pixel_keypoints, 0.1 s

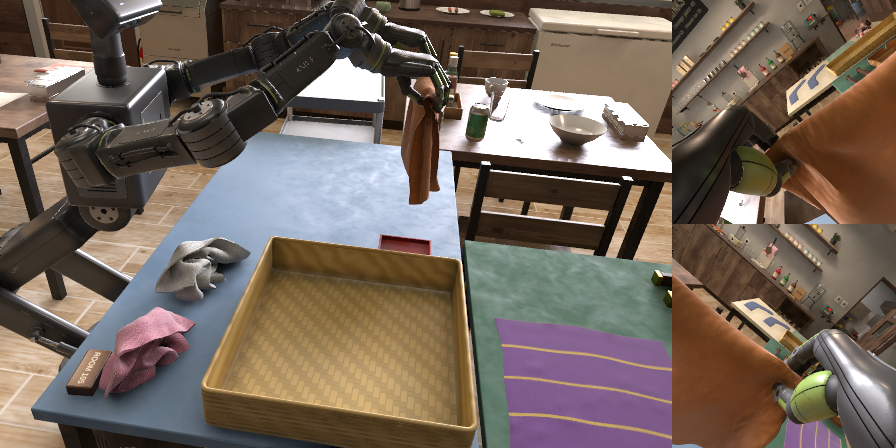R 183 -233 1048, 40 76 51, 91 -38 -15, 2, tips 18 45 121, 18 63 126, 5 61 125, -13 56 122, -28 58 110. L 194 -337 1226, 39 81 44, -91 27 31, 0, tips 19 -45 122, 16 -62 126, 4 -58 125, -13 -53 122, -28 -54 110. Base. Camera 667, 5 -85 -52

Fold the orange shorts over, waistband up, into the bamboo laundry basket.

R582237498599323497607318498t502527484i501477491m500489495r500500500l500500500 L573204499588281498596276497t502470482i504525490m500510495r500501500l500500500 B500500500
